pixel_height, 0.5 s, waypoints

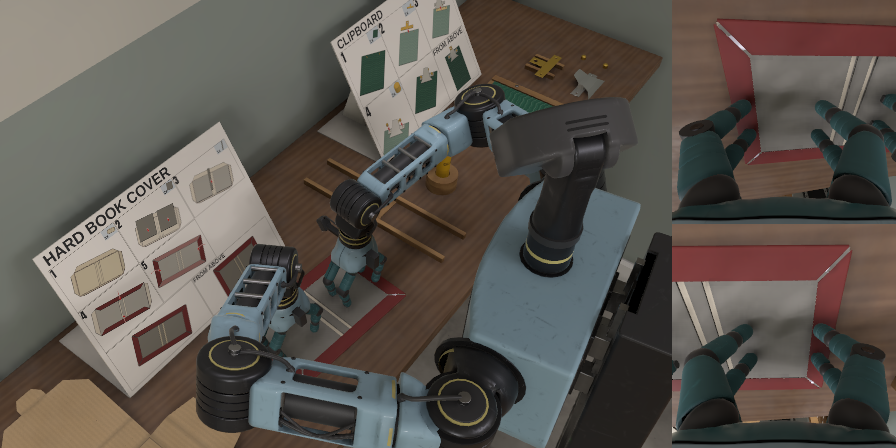R 34 1188 940, 1 100 1, 69 -1 73, 62, tips 19 -40 131, 19 39 131, -19 40 131, -19 -40 131. L -82 1182 816, 8 99 8, 68 -11 72, 66, tips 19 40 131, 19 -42 131, -19 -41 131, -19 40 131. Base. Camera 1205, 0 74 68, 100 0 0

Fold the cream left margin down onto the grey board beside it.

R353282018499500501511t500492500i500511500m500503501r500488500 L290333025501501499503t500508500i500497501m500493501r500508500 B500499500
